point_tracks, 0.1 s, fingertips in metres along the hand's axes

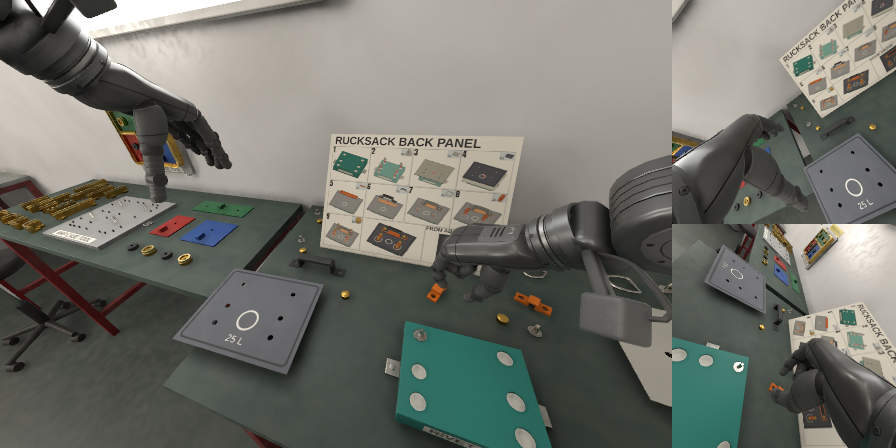R 185 99 346, 9 72 69, -74 -41 53, 11, tips 15 29 125, 15 66 125, 6 44 74, -9 40 66, -21 39 59. L -205 -71 326, 7 82 56, -31 55 -77, 96, tips 15 12 123, 21 -106 124, 4 -106 125, -13 -107 122, -28 -104 102. Base. Head 18 23. Camera 1252, -6 -82 -56
0: (483.2, 233.8, 0.264)
1: (465.5, 293.1, 0.338)
2: (445.0, 281.9, 0.354)
3 thumb: (0.015, 0.029, 0.125)
4 index: (0.015, 0.066, 0.125)
5 middle: (0.006, 0.044, 0.074)
6 ring: (-0.009, 0.040, 0.066)
7 little: (-0.021, 0.039, 0.059)
10: (150.5, 76.0, 0.259)
11: (157.4, 192.1, 0.281)
12: (221.9, 160.8, 0.371)
13 thumb: (0.015, 0.012, 0.123)
14 index: (0.021, -0.106, 0.124)
15 middle: (0.004, -0.106, 0.125)
16 ring: (-0.013, -0.107, 0.122)
17 little: (-0.028, -0.104, 0.102)
base: (0.000, 0.000, 0.000)
head: (0.320, 0.406)

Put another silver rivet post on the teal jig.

0: (493.3, 217.0, 0.275)
1: (476.2, 272.2, 0.355)
2: (458.4, 259.6, 0.374)
10: (150.4, 76.1, 0.259)
11: (157.4, 192.1, 0.282)
12: (221.8, 160.9, 0.371)
